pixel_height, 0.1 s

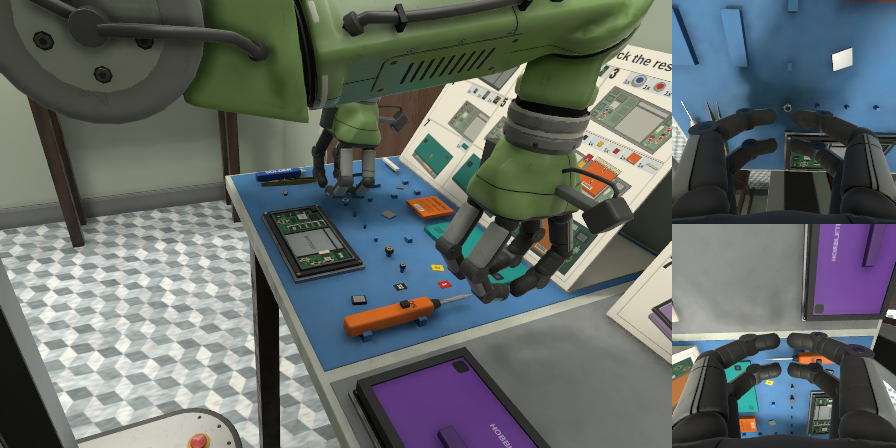R 172 273 340, -1 100 -3, -92 -2 -39, 6, tips 18 -11 131, 18 11 131, -18 11 131, -18 -11 131. L 19 325 620, -16 99 -6, 39 1 -92, 14, tips 18 15 130, 18 -15 131, -18 -15 131, -18 15 131. Base. Camera 350, 3 53 85, 100 -6 0

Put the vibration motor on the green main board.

R523292083503500499499t500500500i500500500m500500500r500499500 L335195020499499501501t500499500i500500500m500500500r500500500 B500500500
